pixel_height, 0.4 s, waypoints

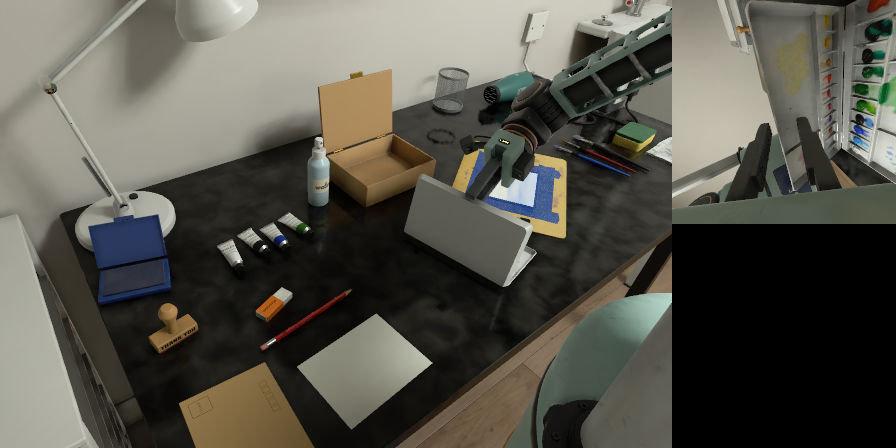R 227 430 591, -61 44 -66, 30 90 32, 28. Camera 544, 2 63 78, 100 -4 0

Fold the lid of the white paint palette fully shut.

R474206093531500471500
